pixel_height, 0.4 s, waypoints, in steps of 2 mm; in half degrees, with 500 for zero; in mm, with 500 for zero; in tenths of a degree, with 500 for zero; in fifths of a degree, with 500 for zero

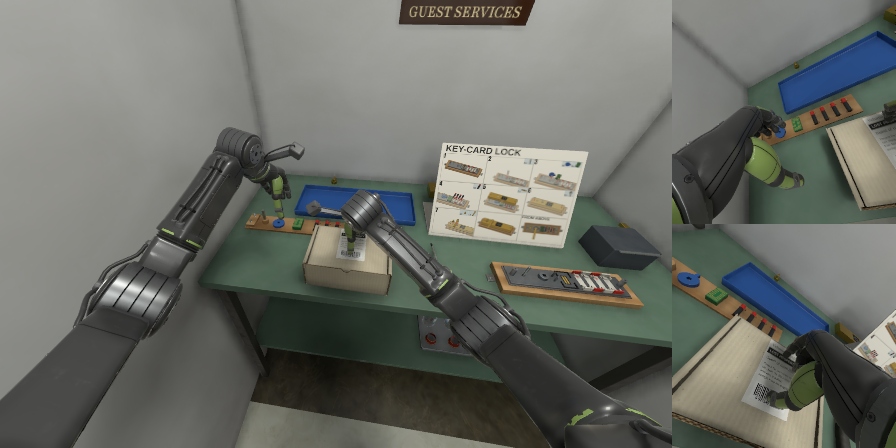R 45 496 501, -4 100 4, 17 -3 99, 39, tips 15 9 124, 15 84 125, 6 44 74, -10 40 66, -21 39 59. L -140 405 545, 14 99 -6, 1 -7 -100, 80, tips 15 1 125, 21 -94 126, 4 -94 125, -12 -95 122, -28 -96 107. Base. Head -6 41. Camera 1452, 0 66 75, 100 0 0

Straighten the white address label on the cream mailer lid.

R351240474500500500504t500498500i500503500m500500500r500500500l500500500 L282203523500500500499t500500500i500500499m500500500r500500500l500500500 B500500500 E500500
